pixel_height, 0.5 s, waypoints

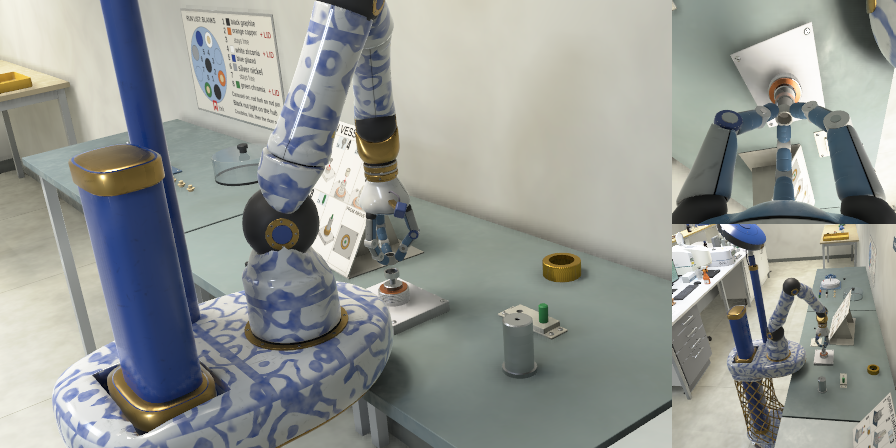R 28 601 1406, 1 100 1, -97 0 25, 16, tips 0 -16 146, 14 8 147, -15 8 146. Base. Camera 715, -4 35 93, 99 12 0

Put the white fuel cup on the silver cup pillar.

R390262096497500499485t500505497i493496496m507496496 B500500500
